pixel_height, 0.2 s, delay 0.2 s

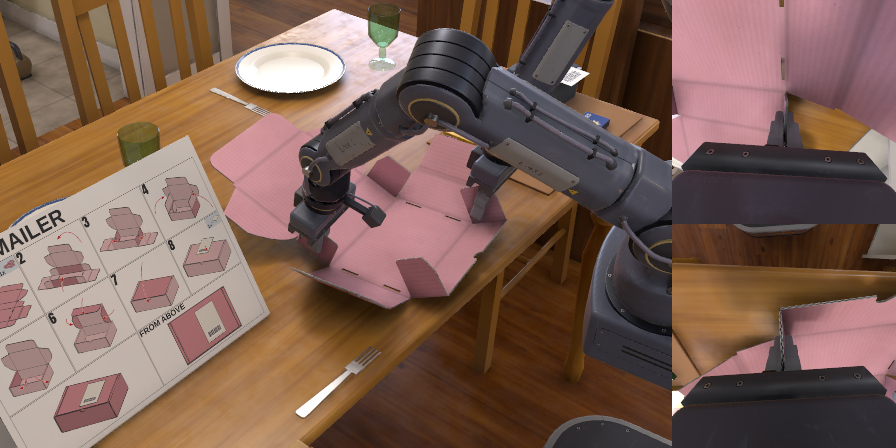R 250 905 1269, -19 98 7, -54 -4 -84, 2. L -27 892 1159, -9 94 32, -60 21 -78, 2. Base. Camera 941, 0 59 80, 100 0 0

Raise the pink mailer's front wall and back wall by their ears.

R470206035474501460498 L327246048524503532498 B500500500
